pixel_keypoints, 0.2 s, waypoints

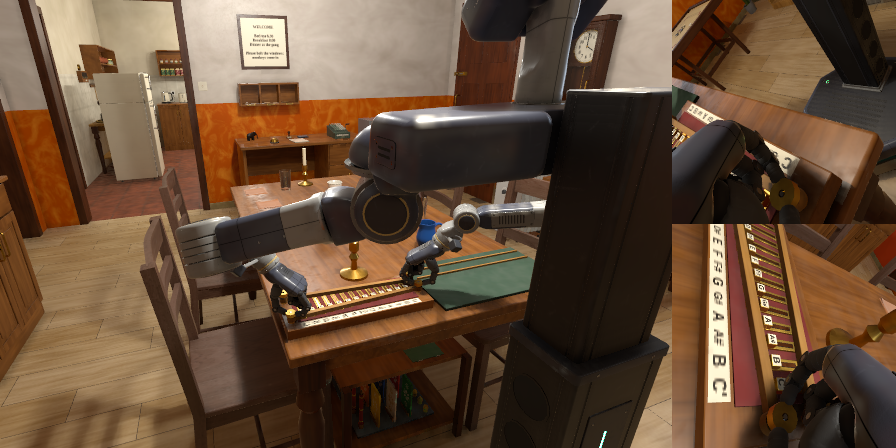R 238 176 1103, 2 93 36, -97 -6 23, 10, tips 18 29 107, 21 64 109, 7 44 63, -10 42 57, -22 41 52. L -113 234 969, 2 93 37, -97 -7 23, 11, tips 18 -28 107, 18 -64 108, 7 -44 63, -10 -42 56, -22 -41 52. Base. Camera 1375, -1 -93 -36

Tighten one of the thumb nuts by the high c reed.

R583534500584591498577589502t503514492i500482490m500501499r500501500l500500500 L453574500453634500459637497t501484493i503516491m500500500r500499499l500500500 B500500500
